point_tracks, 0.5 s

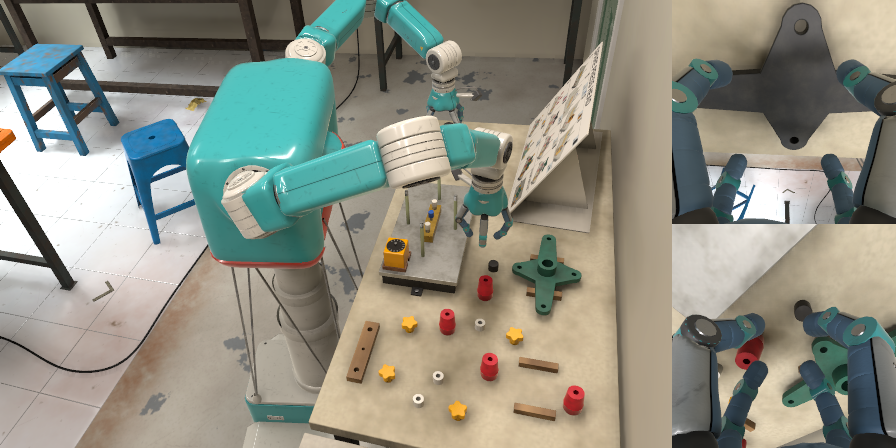R 309 19 1246, 11 75 65, 97 7 -24, 41, tips 0 -27 123, 27 0 123, 0 27 123, -27 0 123. L 299 -266 1657, 11 74 66, 51 53 -68, 95, tips 0 54 123, 54 0 123, 0 -54 123, -54 0 123. Base. Camera 983, -13 -74 -66
0: (485.7, 186.9, 1.168)
1: (467.6, 230.9, 1.254)
2: (497.4, 233.1, 1.239)
3: (0.000, -0.027, 0.123)
4: (0.027, 0.000, 0.123)
5: (0.000, 0.027, 0.123)
6: (-0.027, 0.000, 0.123)
10: (442.5, 89.0, 1.578)
11: (455.4, 136.3, 1.618)
12: (429.5, 119.0, 1.696)
13: (0.000, 0.054, 0.123)
14: (0.054, 0.000, 0.123)
15: (0.000, -0.054, 0.123)
16: (-0.054, 0.000, 0.123)
base: (0.000, 0.000, 0.000)

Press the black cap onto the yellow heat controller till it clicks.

0: (497.8, 204.9, 1.197)
1: (482.5, 253.1, 1.268)
2: (506.2, 242.5, 1.283)
4: (0.028, 0.000, 0.123)
5: (0.000, 0.027, 0.124)
6: (-0.027, 0.000, 0.124)
10: (442.4, 89.0, 1.578)
11: (455.4, 136.3, 1.618)
12: (429.3, 119.0, 1.696)
13: (0.000, 0.055, 0.123)
